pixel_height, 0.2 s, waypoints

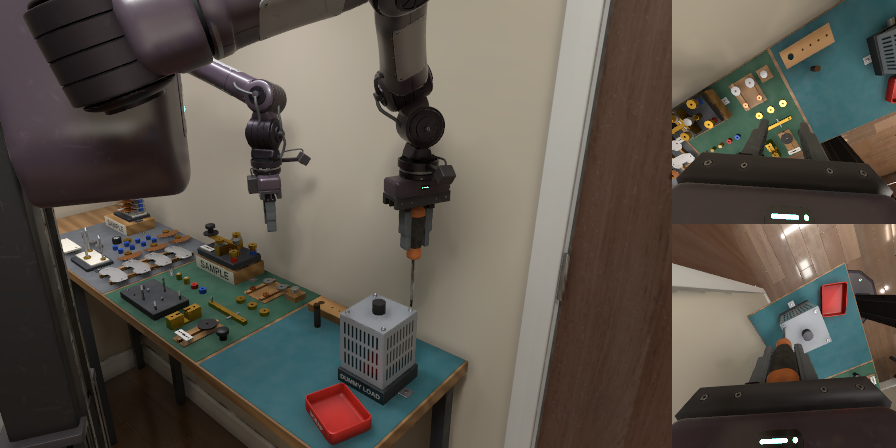R 138 346 819, 0 100 0, -90 0 -43, 29. L -159 401 1070, 0 100 0, 24 0 -97, 44. Base. Camera 647, 0 36 93, 100 1 0

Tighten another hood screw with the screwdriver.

R414241299500501500471 L269221247 B500500500
